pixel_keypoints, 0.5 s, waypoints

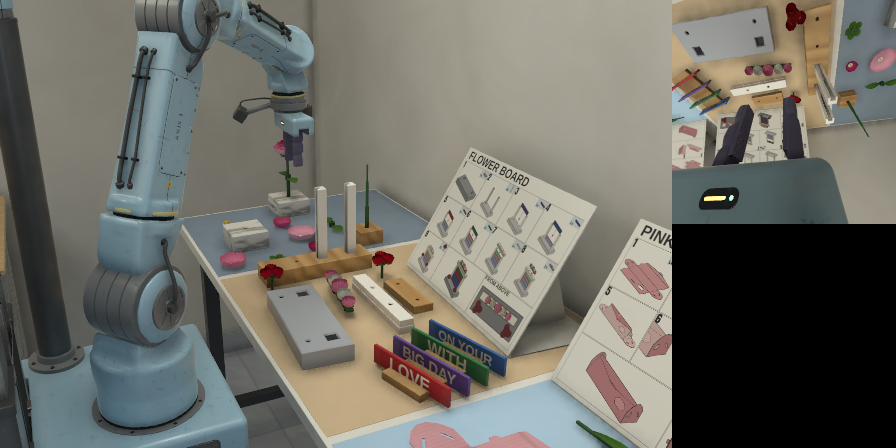R -89 -135 1353, 1 93 36, -41 -32 86, 36. Base. Camera 663, -1 -93 -36

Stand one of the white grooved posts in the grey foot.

R477323594485412593475401590 B500500500
